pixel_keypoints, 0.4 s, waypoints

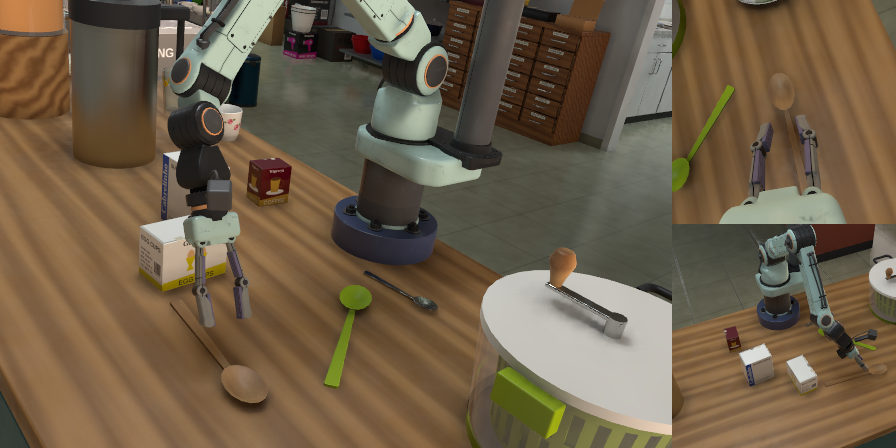R -122 92 721, 15 99 0, -82 13 -56, 31. Camera 464, 14 -90 -41

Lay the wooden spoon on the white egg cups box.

R370521528406671527365685529
